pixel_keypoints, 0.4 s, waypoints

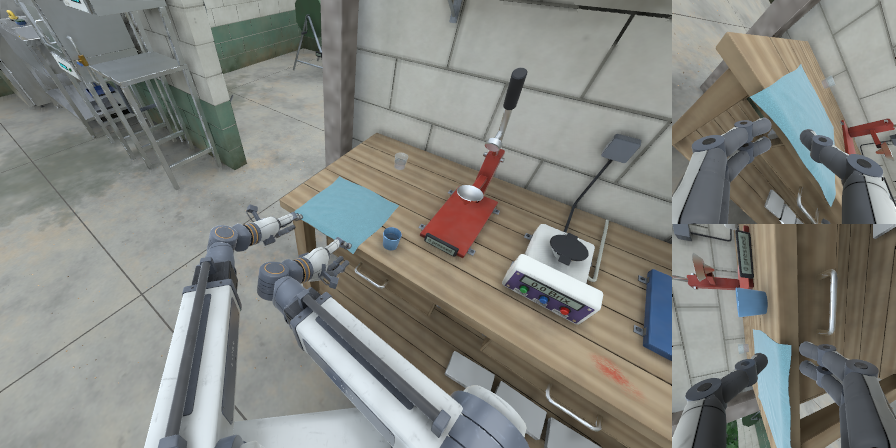R 24 86 796, 66 -16 73, -26 87 42, 34, tips 0 -27 146, 12 25 147, -12 25 147. L -132 -8 874, 59 -22 77, 64 -45 -62, 31, tips 0 26 145, 12 -22 146, -12 -22 146. Camera 654, 0 -69 -72

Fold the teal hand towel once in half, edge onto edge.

R473582540504542517503559522t500500499i500500500m500500500 L425528541455490517451508528t500501501i500497501m500497501
